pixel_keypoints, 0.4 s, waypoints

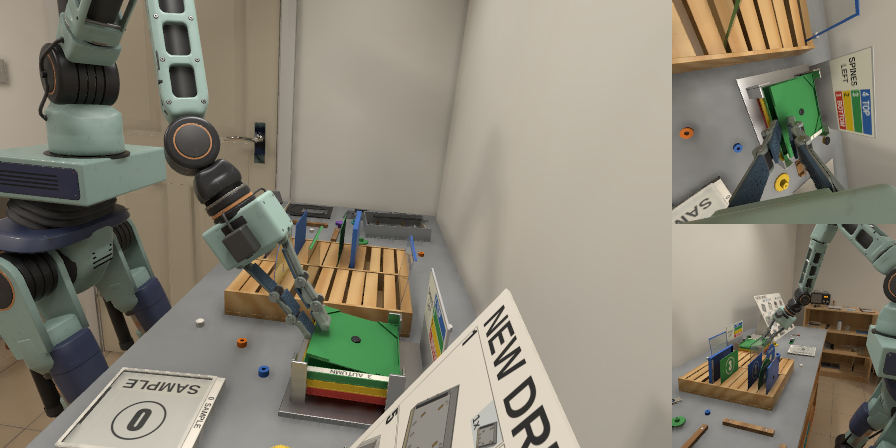R -34 133 564, 54 82 18, 83 -49 -25, 14. Base. Camera 1178, 7 -95 -29

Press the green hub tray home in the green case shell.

R421533501459645501479629502 B500500500
